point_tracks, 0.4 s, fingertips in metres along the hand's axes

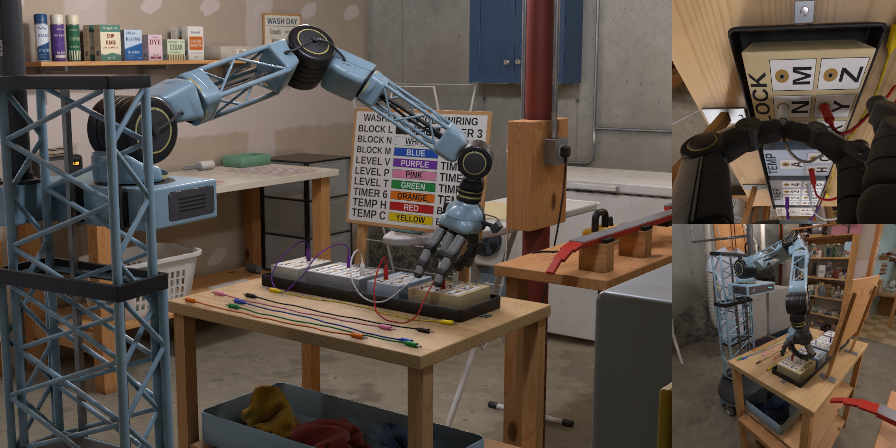R 290 110 2448, -13 94 30, -70 13 -70, 0, tips 0 -12 158, 30 101 173, 0 9 161, -30 101 173. Base. Camera 607, -1 -99 -16
0: (463.2, 221.6, 2.412)
1: (457.2, 267.7, 2.455)
2: (452.1, 269.0, 2.441)
3 thumb: (0.000, -0.012, 0.158)
4 index: (0.030, 0.101, 0.173)
5 middle: (0.000, 0.009, 0.161)
6 ring: (-0.030, 0.101, 0.173)
base: (0.000, 0.000, 0.000)

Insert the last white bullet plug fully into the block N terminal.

0: (466.1, 217.5, 2.403)
1: (463.0, 263.0, 2.455)
2: (451.7, 265.8, 2.424)
3 thumb: (0.000, -0.024, 0.158)
4 index: (0.030, 0.124, 0.158)
5 middle: (0.000, 0.021, 0.160)
6 ring: (-0.030, 0.123, 0.159)
